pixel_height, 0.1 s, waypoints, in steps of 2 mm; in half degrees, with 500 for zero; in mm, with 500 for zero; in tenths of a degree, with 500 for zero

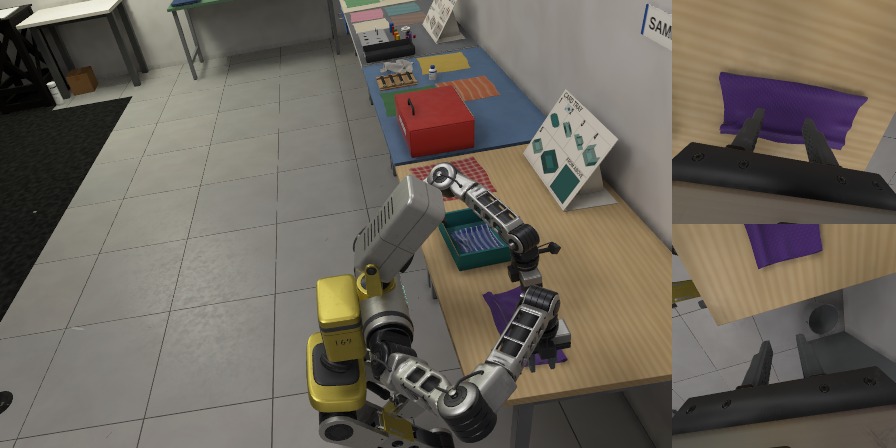R 321 1053 783, 9 100 1, 100 -9 3, 33. L 372 1105 1054, 13 99 1, 5 1 -100, 52. Base. Camera 2006, -9 59 80, 99 15 0

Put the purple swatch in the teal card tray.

R541363476500499501500 L529295451499496499500 B500500500
